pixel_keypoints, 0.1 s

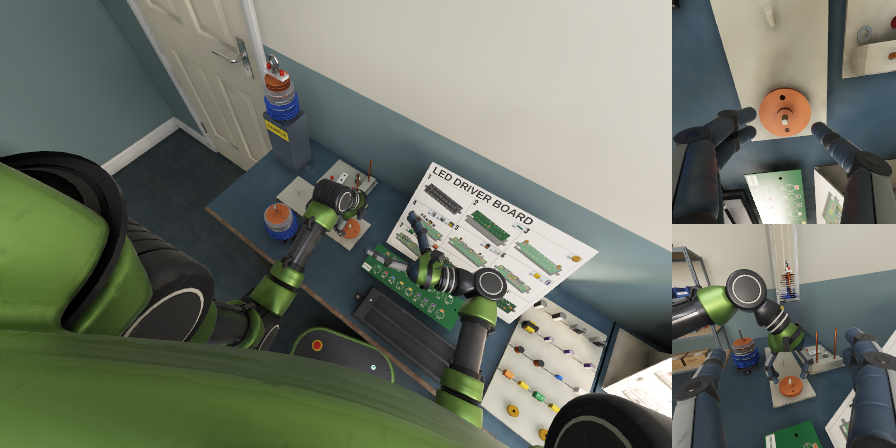R 140 26 693, -62 -69 36, 78 -55 29, 126, tips 0 -75 146, 12 74 147, -12 74 147. L 46 -3 894, 0 46 89, 78 -56 29, 60, tips 0 39 146, 12 -38 146, -12 -38 146. Camera 848, 0 -46 -89

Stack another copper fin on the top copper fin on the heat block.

R590568500t500500500i500500500m500500500 L515473519524490518503513515t500500500i500500500m500500500
